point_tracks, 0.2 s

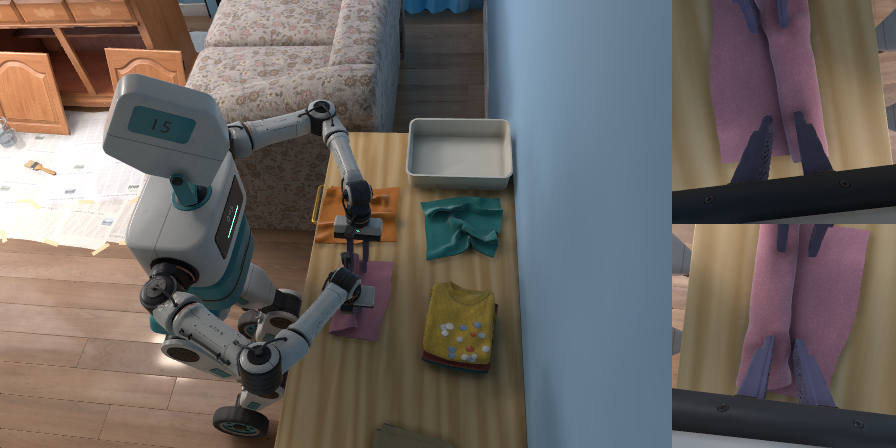R 46 231 1644, 10 35 93, 99 8 -13, 26. L 64 124 1724, 2 79 61, -99 -8 13, 28. Base. Camera 1493, -11 -60 -79
0: (348.4, 296.3, 1.533)
1: (343.5, 305.8, 1.647)
2: (359.9, 307.4, 1.641)
10: (357.1, 233.4, 1.650)
11: (348.8, 265.0, 1.727)
12: (365.2, 266.4, 1.720)
base: (0.000, 0.000, 0.000)

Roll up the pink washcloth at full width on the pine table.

0: (344.5, 294.1, 1.526)
1: (338.1, 304.1, 1.643)
2: (362.5, 305.8, 1.631)
10: (354.2, 231.0, 1.643)
11: (345.3, 263.2, 1.721)
12: (367.2, 264.5, 1.710)
